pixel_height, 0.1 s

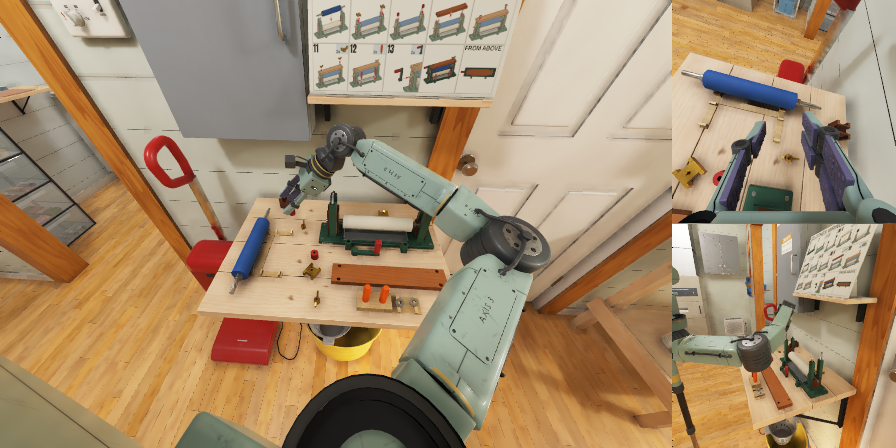R -134 396 510, -64 76 9, -10 -20 97, 45. Base. Head 21 43. Camera 540, 0 69 73, 100 0 0

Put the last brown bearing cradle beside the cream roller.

R287196120488513504500 B500500500 E499499
